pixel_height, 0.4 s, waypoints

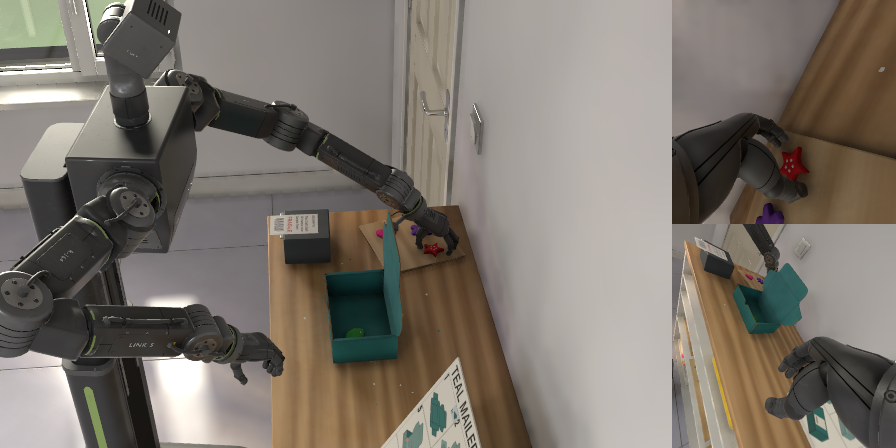R -165 1181 1128, 4 100 3, 79 -5 61, 36, tips 13 15 104, 17 64 105, 4 63 105, -11 64 102, -23 66 92. L 210 1375 1712, 4 98 20, -97 -1 24, 57, tips 12 -5 105, 20 -74 105, 5 -75 105, -8 -34 56, -18 -32 50. Base. Camera 1397, -1 60 80, 100 2 0

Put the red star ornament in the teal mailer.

R254371217500500500501t500499501i500499499m500499499r500499500l500500500 L434248019500500500499t500499500i500502500m500503500r500500500l500500500 B500500500
